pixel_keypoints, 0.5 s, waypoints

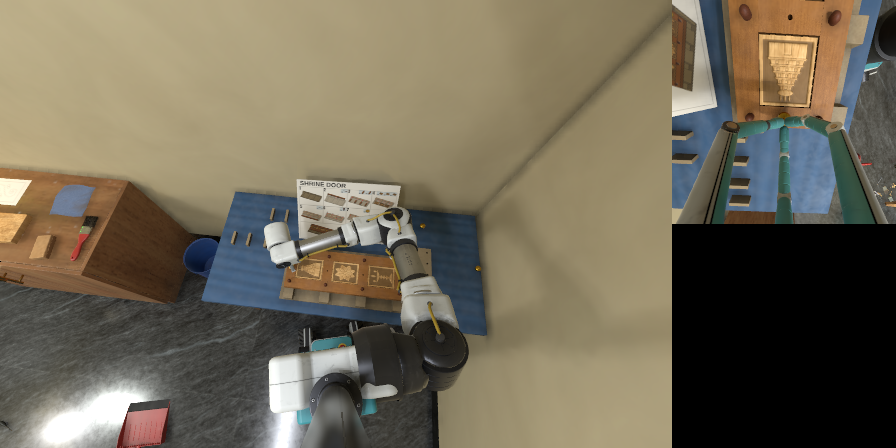R -185 164 1174, 0 43 90, -56 75 -36, 2, tips 0 -6 200, 7 4 200, -7 5 199. Base. Camera 1233, 0 -43 -90

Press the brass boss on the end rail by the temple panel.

R450545511455558508454561512t500508498i491495497m507495498 B500500500
